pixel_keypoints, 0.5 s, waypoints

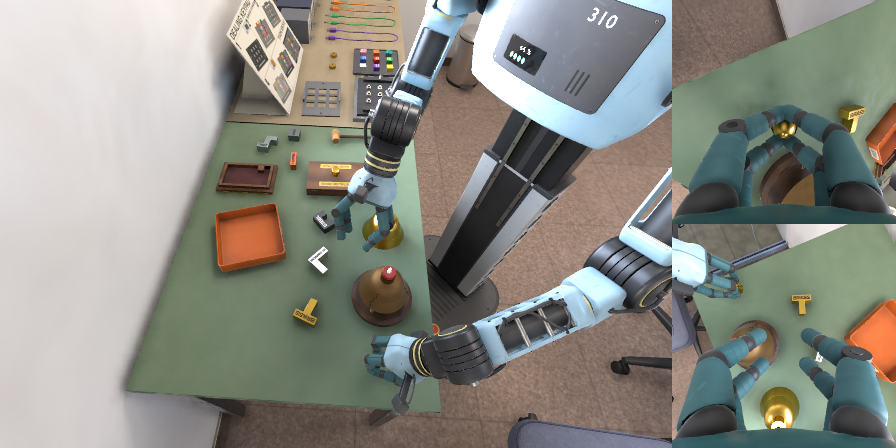R 42 21 648, -25 85 47, -89 -39 24, 35, tips 19 -26 131, 19 25 131, -19 25 131, -19 -25 131. L 81 272 666, -46 38 80, -79 -60 -17, 0, tips 20 4 129, 19 -3 129, -19 -7 130, -19 5 131. Base. Camera 749, 1 -56 -83

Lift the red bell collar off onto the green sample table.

R574465471573560470541548463t500500500i500500500m500500500r500500500 L579697503535698501545708503t499498499i500508496m500511495r500488494 B500500500
